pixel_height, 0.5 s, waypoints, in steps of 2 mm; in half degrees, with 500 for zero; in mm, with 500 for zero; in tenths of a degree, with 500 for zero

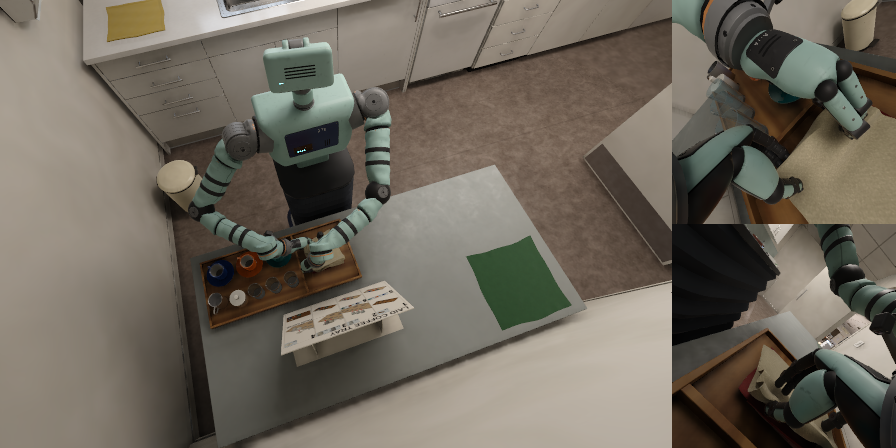R -141 1183 410, 22 97 8, 92 -24 31, 20, tips 13 23 104, 17 56 105, 3 56 105. L -106 1182 326, 29 95 10, 90 -31 30, 19, tips 12 -24 104, 18 -55 106, 3 -54 105. Base. Camera 2066, -2 92 40, 100 2 0

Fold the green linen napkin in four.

R302246444494500519503t500498500i500501500m500502500 L311266445492500524504t500502500i500499500m500498500 B500499500
